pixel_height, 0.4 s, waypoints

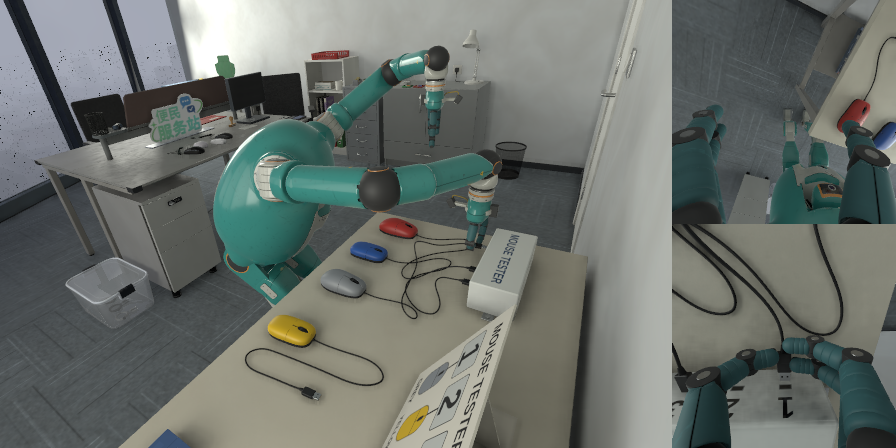R 331 559 833, -1 100 2, 53 -1 85, 7, tips 0 -14 129, 12 7 131, -12 13 131. L 293 352 1185, 0 100 0, -26 0 -97, 126, tips 0 75 145, 12 -74 147, -12 -74 147. Base. Camera 589, -4 48 87, 100 8 0

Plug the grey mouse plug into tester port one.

R473244032497501502493t500514491i500488492m500487493 B500500500
